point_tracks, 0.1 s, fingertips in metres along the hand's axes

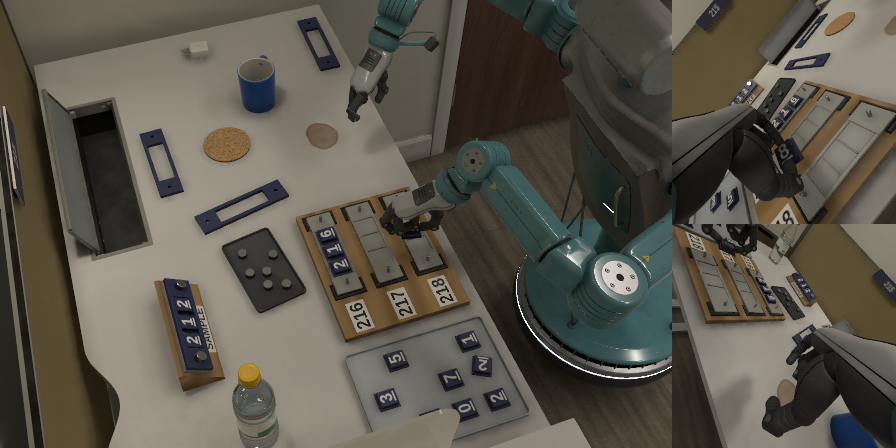R 64 -232 1622, 0 61 79, -65 60 -47, 35, tips 15 12 111, 15 82 112, 6 44 74. L 135 16 1444, 0 62 79, 99 -10 8, 14, tips 17 -26 107, 17 -67 108, 6 -44 63. Base. Camera 1228, 0 -62 -79
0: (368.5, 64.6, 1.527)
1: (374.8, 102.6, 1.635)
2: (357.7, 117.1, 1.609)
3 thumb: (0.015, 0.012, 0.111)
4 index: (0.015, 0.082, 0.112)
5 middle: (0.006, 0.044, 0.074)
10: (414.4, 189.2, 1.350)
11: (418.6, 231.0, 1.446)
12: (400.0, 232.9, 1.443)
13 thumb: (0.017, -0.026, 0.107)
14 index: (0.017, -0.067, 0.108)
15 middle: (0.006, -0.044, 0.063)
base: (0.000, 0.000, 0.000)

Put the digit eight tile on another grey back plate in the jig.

0: (368.6, 64.5, 1.527)
1: (374.9, 102.6, 1.635)
2: (357.7, 117.0, 1.609)
3 thumb: (0.015, 0.012, 0.112)
4 index: (0.015, 0.082, 0.113)
10: (411.1, 168.3, 1.393)
11: (411.3, 210.0, 1.489)
12: (401.2, 212.2, 1.486)
13 thumb: (0.017, -0.032, 0.104)
14 index: (0.019, -0.060, 0.105)
15 middle: (0.006, -0.044, 0.064)
